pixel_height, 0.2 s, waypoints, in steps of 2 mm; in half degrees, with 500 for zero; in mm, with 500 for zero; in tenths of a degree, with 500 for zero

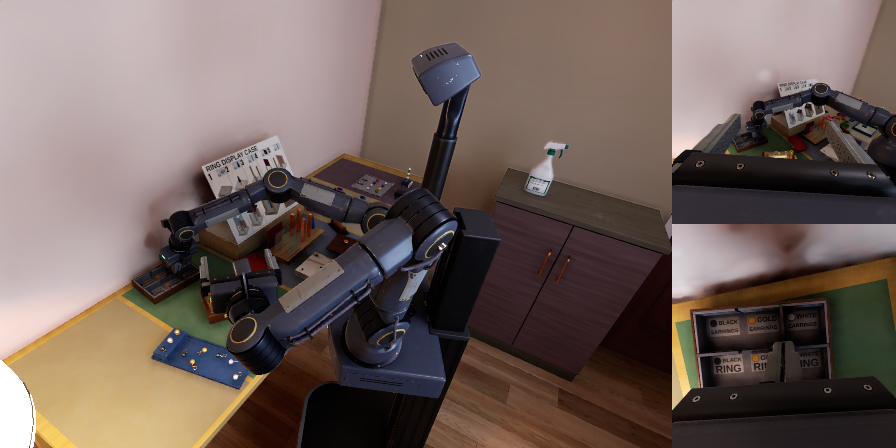R -455 887 1017, -27 94 20, 59 0 81, 2. L -145 485 593, -33 7 94, 94 0 33, 110. Base. Camera 1779, 5 54 84, 100 -10 0

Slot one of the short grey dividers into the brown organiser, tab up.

R175265451500500500510 L236259647 B500500500
